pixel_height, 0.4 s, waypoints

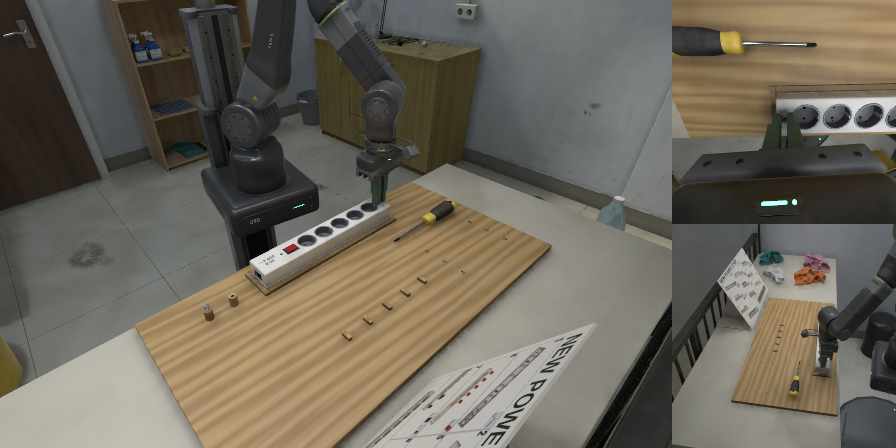R 85 484 788, 0 100 0, -71 0 -71, 8. Base. Camera 556, -2 58 82, 100 3 0

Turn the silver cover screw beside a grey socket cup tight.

R378197072500603500493 B500500500
